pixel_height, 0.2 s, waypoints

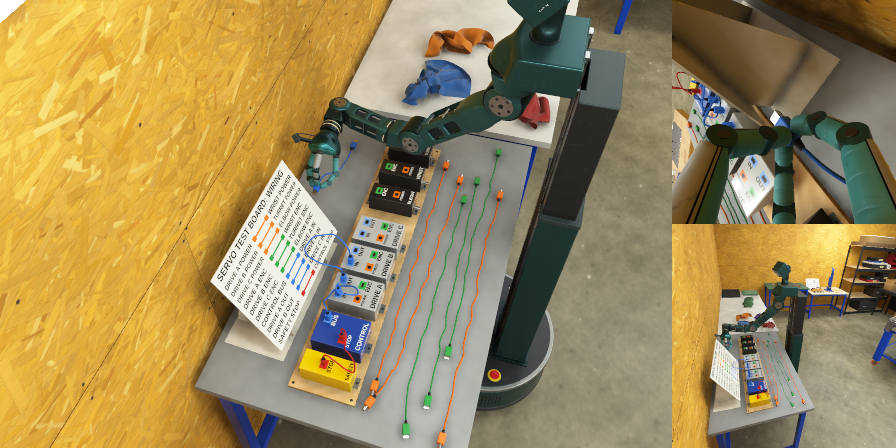R -125 1392 1264, -25 67 -70, 22 74 63, 6, tips 0 -1 143, 14 8 151, -14 8 150. Base. Camera 1556, -4 78 62, 100 5 0

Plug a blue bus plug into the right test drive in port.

R316178185500500500501t500501499i470487478m530487478 B500500500
